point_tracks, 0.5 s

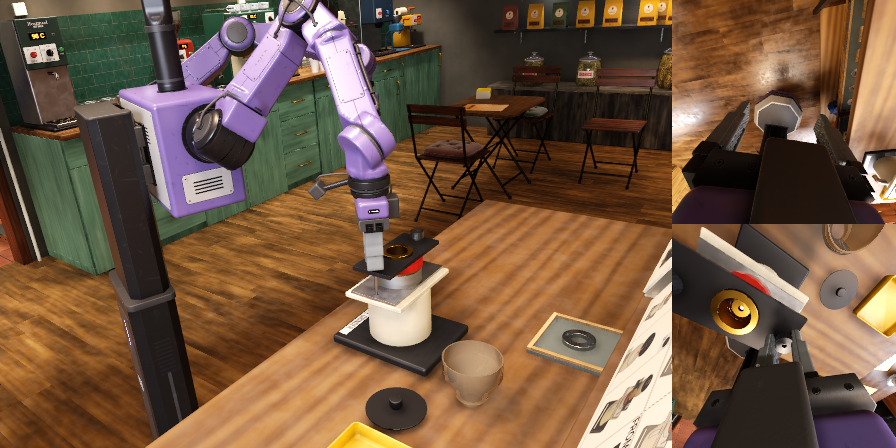R 66 61 970, 8 92 38, 5 37 -93, 23. L 84 -257 1614, 8 92 38, 52 28 -81, 94. Base. Camera 633, -8 -92 -38
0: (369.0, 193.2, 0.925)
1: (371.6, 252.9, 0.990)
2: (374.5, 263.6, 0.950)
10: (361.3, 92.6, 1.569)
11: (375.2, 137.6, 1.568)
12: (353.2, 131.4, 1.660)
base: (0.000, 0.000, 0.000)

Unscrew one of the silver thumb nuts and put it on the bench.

0: (369.1, 193.4, 0.925)
1: (367.6, 257.9, 0.973)
2: (378.8, 258.5, 0.967)
10: (361.3, 92.7, 1.569)
11: (375.3, 137.6, 1.568)
12: (353.3, 131.5, 1.660)
